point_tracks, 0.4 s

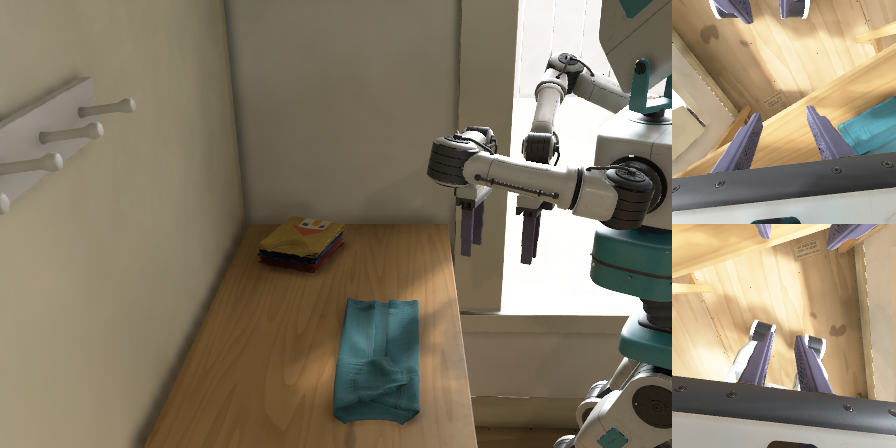R 446 73 1692, 1 93 37, 47 -33 82, 33. L 325 50 1751, 2 93 37, -47 33 -82, 66. Base. Camera 887, -4 -91 -40
0: (532.3, 205.8, 1.647)
1: (524.8, 258.6, 1.670)
2: (530.7, 250.2, 1.713)
10: (473.2, 196.8, 1.707)
11: (464.7, 250.5, 1.716)
12: (476.2, 237.6, 1.786)
base: (0.000, 0.000, 0.000)

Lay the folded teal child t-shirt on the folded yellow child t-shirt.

0: (531.1, 206.1, 1.648)
1: (523.8, 258.9, 1.671)
2: (529.7, 250.5, 1.714)
10: (471.5, 197.3, 1.708)
11: (463.6, 251.1, 1.717)
12: (474.8, 238.1, 1.787)
base: (0.080, 0.005, 0.122)
